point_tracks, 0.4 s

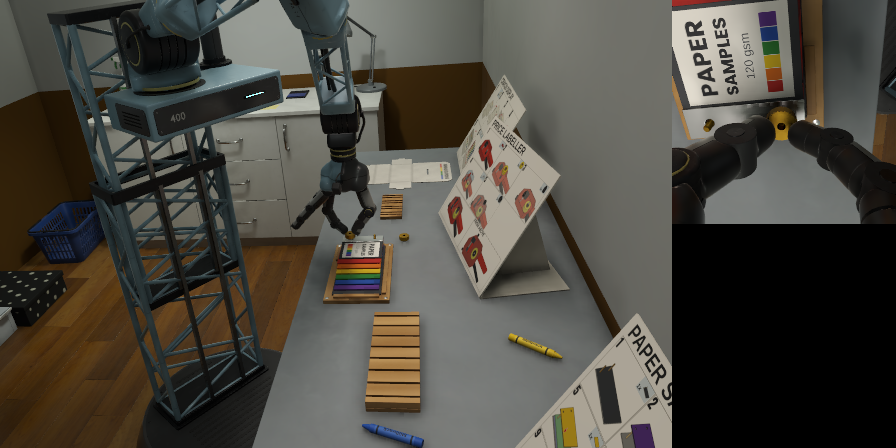R 31 5 1393, 8 90 44, -96 -5 27, 8, tips 0 -19 176, 30 125 157, 0 13 177, -30 124 157. Camera 704, -9 -89 -44
0: (344.3, 179.4, 1.340)
1: (353.4, 225.3, 1.389)
2: (342.2, 224.8, 1.396)
3: (0.000, -0.019, 0.176)
4: (0.030, 0.125, 0.157)
5: (0.000, 0.013, 0.177)
6: (-0.030, 0.124, 0.157)

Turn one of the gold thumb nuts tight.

0: (344.4, 182.3, 1.342)
1: (352.1, 229.8, 1.383)
2: (344.6, 225.3, 1.408)
3: (0.000, -0.017, 0.176)
4: (0.030, 0.124, 0.157)
5: (0.000, 0.019, 0.181)
